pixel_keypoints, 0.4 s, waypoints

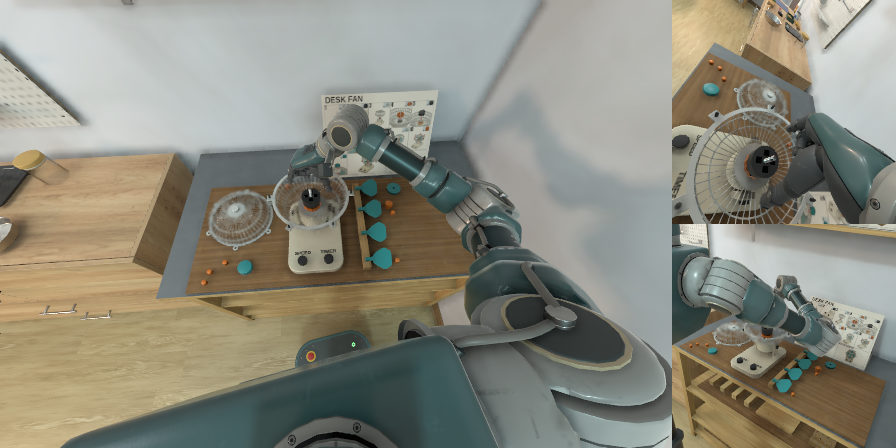R -77 -114 637, 1 49 87, -96 -24 15, 71, tips 15 -12 123, 15 105 124, 6 43 75, -10 41 66, -21 40 59. Base. Head -14 60. Camera 726, 0 -49 -87

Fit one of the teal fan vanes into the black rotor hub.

R474386436489444446469433448t500520495i499481495m500500500r500500500l499500500 B500500500 E504500
